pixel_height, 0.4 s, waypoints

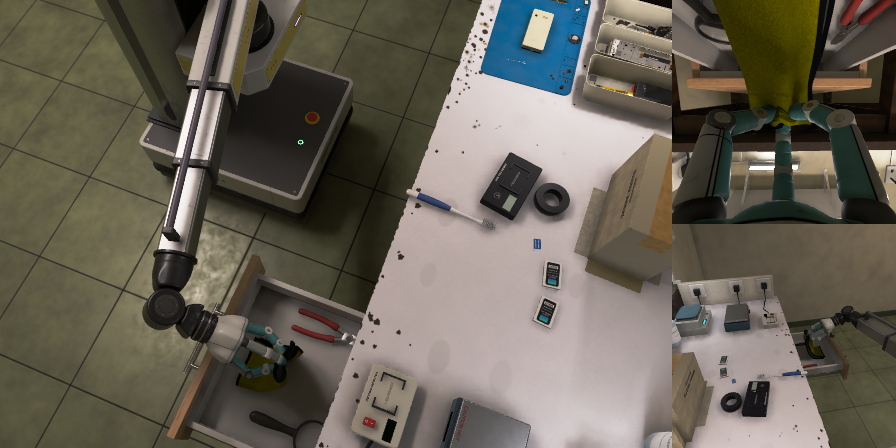R -113 1083 153, 85 43 -31, 50 -45 74, 7, tips 0 -17 143, 15 6 143, -1 -1 145. Camera 1242, 0 93 38, 100 0 0

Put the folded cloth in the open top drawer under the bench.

R306373082516500541510t500520489i472487481m530484471
